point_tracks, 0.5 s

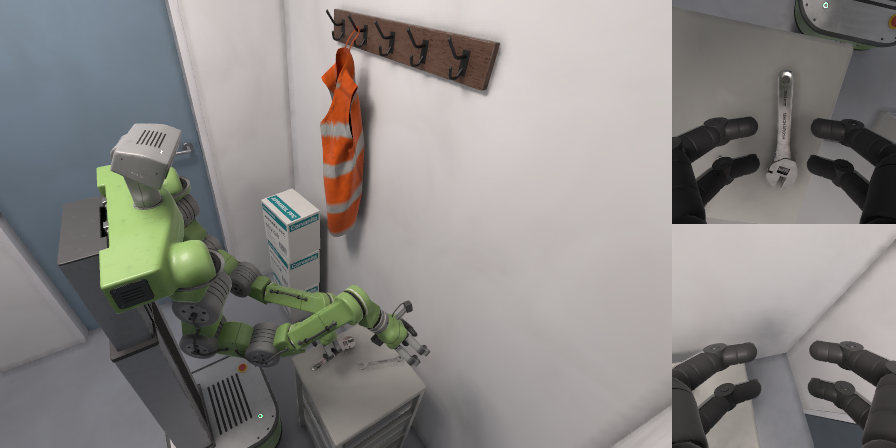R 222 338 911, 72 56 40, 24 34 -91, 42, tips 18 -29 130, 18 29 131, -18 29 131, -18 -29 131. L -44 459 1222, -2 79 62, -63 -49 60, 42, tips 18 29 130, 18 -29 130, -18 -29 130, -18 29 131. Camera 1824, 2 -79 -62
0: (387.2, 327.2, 0.862)
1: (411.0, 338.7, 0.939)
2: (421.4, 353.9, 0.883)
3: (0.018, -0.029, 0.130)
4: (0.018, 0.029, 0.131)
5: (-0.018, 0.029, 0.131)
6: (-0.018, -0.029, 0.131)
10: (323.0, 328.4, 1.148)
11: (317.9, 341.8, 1.241)
12: (328.2, 353.7, 1.204)
13: (0.018, 0.029, 0.130)
14: (0.018, -0.029, 0.130)
15: (-0.018, -0.029, 0.130)
16: (-0.018, 0.029, 0.131)

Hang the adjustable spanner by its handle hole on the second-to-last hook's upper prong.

0: (387.3, 327.3, 0.862)
1: (411.0, 338.7, 0.939)
2: (421.6, 354.1, 0.883)
10: (326.4, 337.1, 1.196)
11: (322.2, 350.4, 1.285)
12: (330.1, 359.9, 1.255)
13: (0.018, 0.024, 0.130)
14: (0.018, -0.022, 0.130)
15: (-0.018, -0.022, 0.130)
16: (-0.018, 0.023, 0.130)
